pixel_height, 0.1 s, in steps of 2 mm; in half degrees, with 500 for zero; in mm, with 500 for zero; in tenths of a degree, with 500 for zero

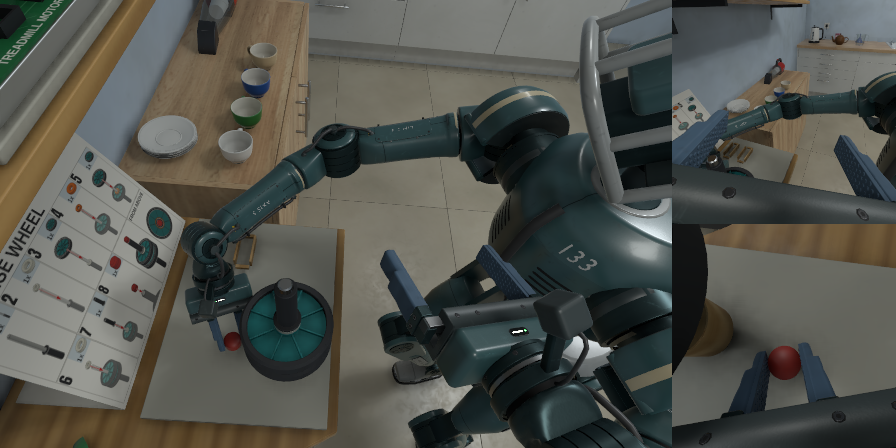R -141 773 289, 18 86 -47, -93 0 -36, 31. L 135 359 222, -30 22 93, 94 23 25, 110. Base. Camera 1625, 6 80 59, 100 -7 0

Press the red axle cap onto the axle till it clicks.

R227328450500502500470 L442261633 B500500500
